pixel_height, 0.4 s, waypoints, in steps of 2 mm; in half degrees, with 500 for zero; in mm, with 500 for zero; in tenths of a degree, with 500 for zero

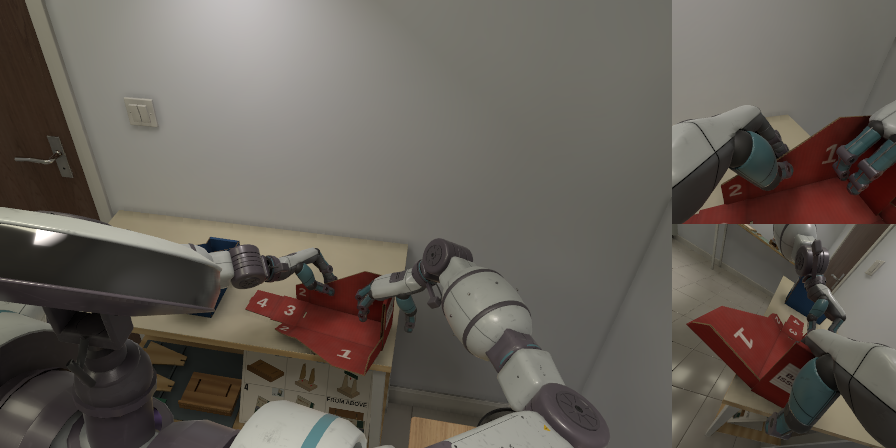R 122 1023 911, -1 100 1, -93 -2 36, 93, tips 21 4 153, 30 116 155, 6 118 154. L -19 1013 1016, 63 76 -12, -35 14 -93, 0, tips 23 -48 152, 30 -65 155, 7 -63 152. Base. Camera 1913, 0 62 78, 100 0 0

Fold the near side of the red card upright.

R389299484507514516526t500484499i500514499m500513500 L329288446500500501500t503469486i499524489m500508496 B500500500
